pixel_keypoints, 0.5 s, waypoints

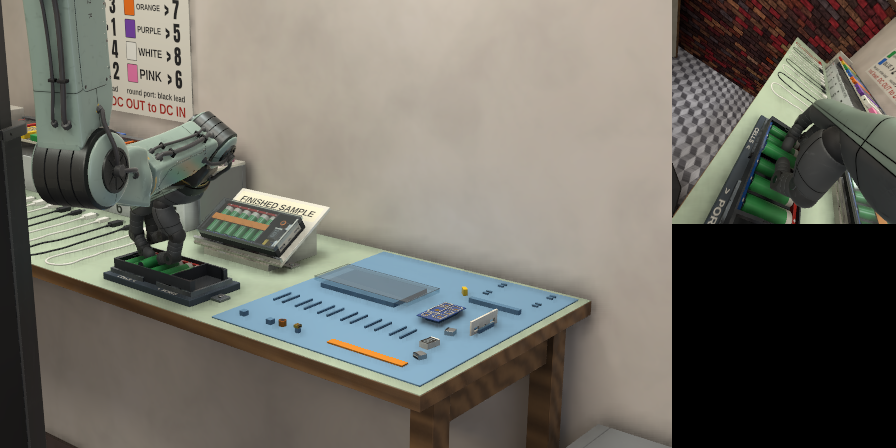R -296 64 1830, -1 95 32, -69 -24 68, 4, tips 23 39 128, 25 71 131, 8 54 76, -13 52 68. Camera 596, 0 -96 -28

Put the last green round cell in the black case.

R321454502327559502320555500t501508496i501492496m500500500r500500500
